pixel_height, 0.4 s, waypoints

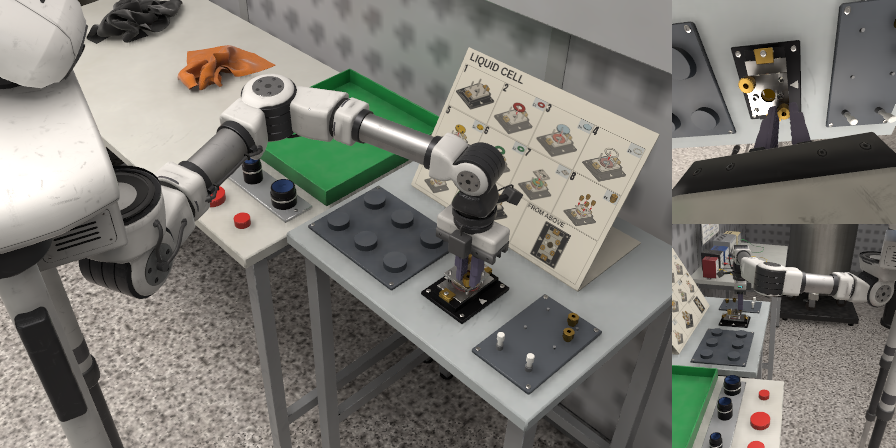R 186 937 964, 0 100 1, 75 0 -67, 16. Base. Camera 1006, -3 64 76, 100 4 0

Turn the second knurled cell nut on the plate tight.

R467274071500524501515 B500500500
